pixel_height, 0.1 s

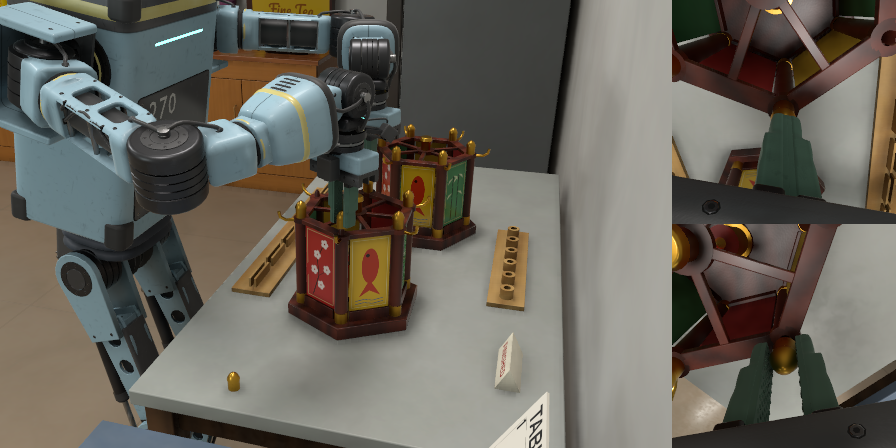R 13 465 1044, -1 100 0, 70 1 -71, 19. L 62 450 1234, 1 100 0, -82 0 57, 0. Base. Camera 690, 0 42 91, 100 0 0

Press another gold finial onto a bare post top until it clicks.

R342221216500500500481 L367168239500500500501 B500500500
